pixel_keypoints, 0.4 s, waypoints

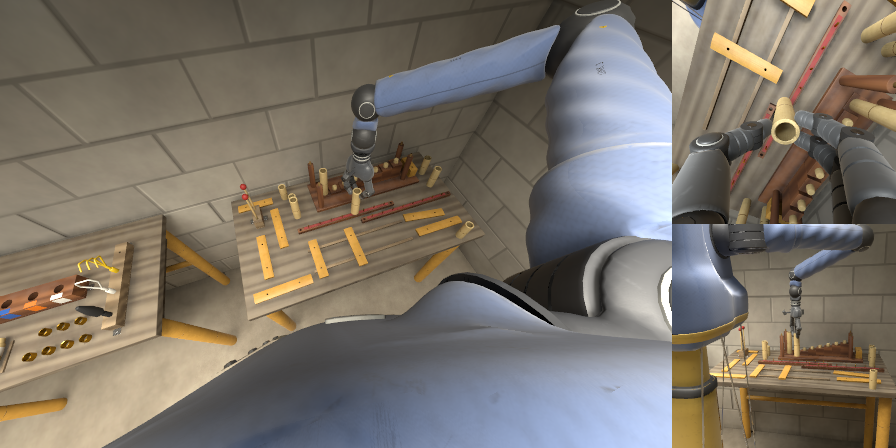R 86 -130 902, 1 52 85, -70 -61 38, 25, tips 0 -25 176, 15 23 177, -15 23 178. Base. Head -16 58. Camera 918, 0 -52 -85

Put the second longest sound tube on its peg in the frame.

R509393554510429552505423546t500513495i500491497m500489496 B500500500
